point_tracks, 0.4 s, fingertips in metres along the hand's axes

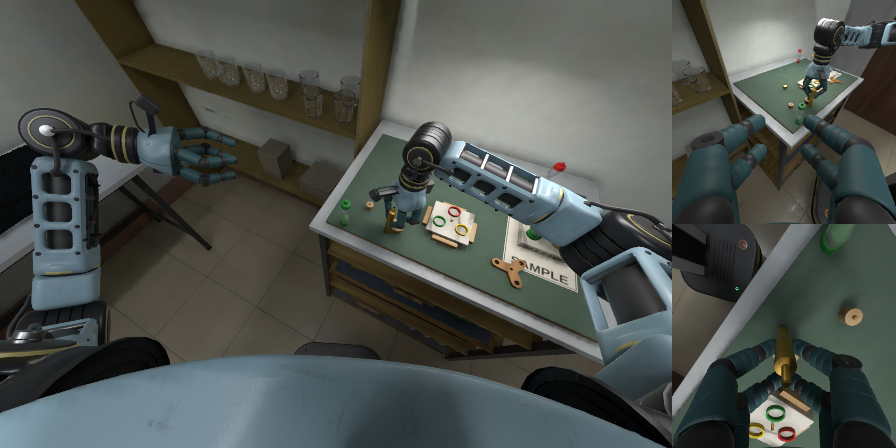R 160 -15 581, 0 54 84, -24 -82 52, 9, tips 19 -12 129, 19 13 130, -19 5 127, -19 -5 127. L -214 -130 444, 88 1 48, 30 77 -56, 39, tips 19 28 131, 19 -27 131, -19 -27 131, -19 27 131. Base. Camera 553, 0 -54 -84
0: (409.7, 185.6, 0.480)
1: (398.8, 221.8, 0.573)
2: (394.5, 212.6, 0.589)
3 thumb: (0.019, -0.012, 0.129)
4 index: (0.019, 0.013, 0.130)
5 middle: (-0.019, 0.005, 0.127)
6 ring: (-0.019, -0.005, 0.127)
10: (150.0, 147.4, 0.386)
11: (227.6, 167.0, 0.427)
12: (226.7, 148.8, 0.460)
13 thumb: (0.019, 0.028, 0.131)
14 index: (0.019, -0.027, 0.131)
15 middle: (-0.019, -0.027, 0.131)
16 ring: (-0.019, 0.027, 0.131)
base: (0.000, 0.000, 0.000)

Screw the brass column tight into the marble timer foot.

0: (413.0, 177.8, 0.460)
1: (400.4, 215.1, 0.555)
2: (397.3, 208.7, 0.566)
3 thumb: (0.019, 0.015, 0.113)
4 index: (0.019, -0.027, 0.100)
5 middle: (-0.019, -0.027, 0.102)
6 ring: (-0.019, 0.027, 0.102)
10: (149.9, 147.5, 0.386)
11: (227.6, 167.0, 0.428)
12: (226.6, 148.9, 0.460)
